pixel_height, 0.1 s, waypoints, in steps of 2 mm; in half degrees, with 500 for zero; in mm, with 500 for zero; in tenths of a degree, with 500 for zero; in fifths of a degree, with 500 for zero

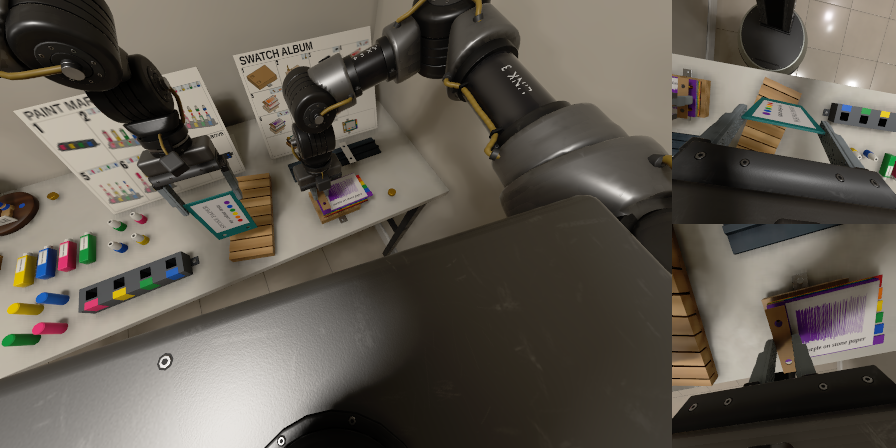R -45 544 354, 0 100 0, 91 0 41, 23. L -258 398 242, 10 96 -26, -93 0 -36, 99. Base. Head -18 65. Camera 1426, 0 90 43, 100 0 0

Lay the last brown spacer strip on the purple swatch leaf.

R319194437500500500495 L210200514501501501495 B500500500
